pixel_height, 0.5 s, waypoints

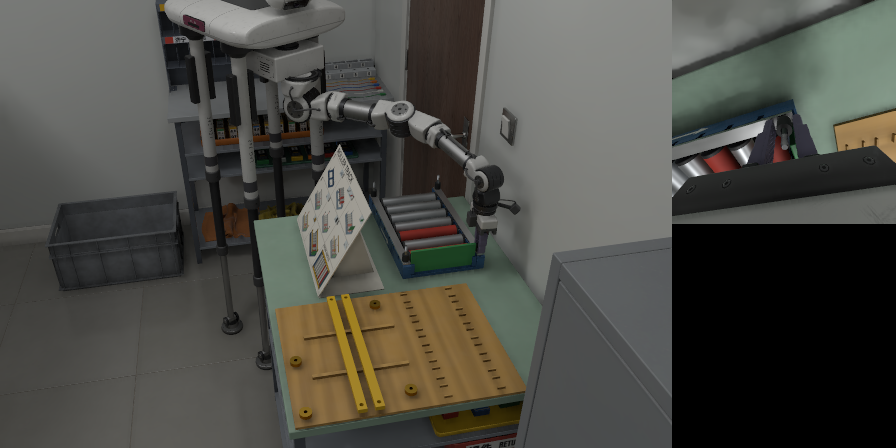R 402 1095 1576, -1 100 0, 11 0 -99, 25. Base. Camera 1169, -1 54 84, 100 2 0

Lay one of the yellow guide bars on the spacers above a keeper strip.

R484208201 B500500500
